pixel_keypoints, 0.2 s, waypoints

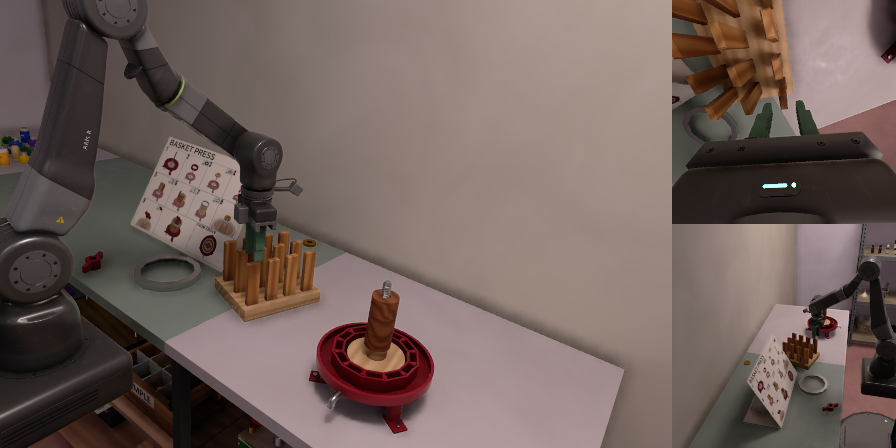R -180 63 1076, -11 92 37, 51 37 -78, 34. Base. Camera 643, 11 -92 -38

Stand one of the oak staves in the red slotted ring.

R421468501414537502423552502
